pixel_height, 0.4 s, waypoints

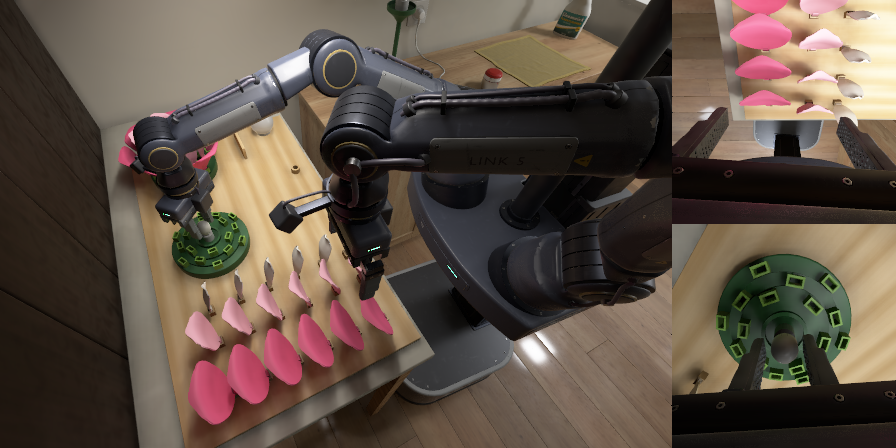R -279 588 427, 0 100 0, 31 0 95, 37. L 28 427 255, 0 100 0, -36 0 93, 110. Base. Camera 684, 1 80 59, 100 -2 0

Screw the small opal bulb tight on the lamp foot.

R201224096500403500500 L350256256500500500500
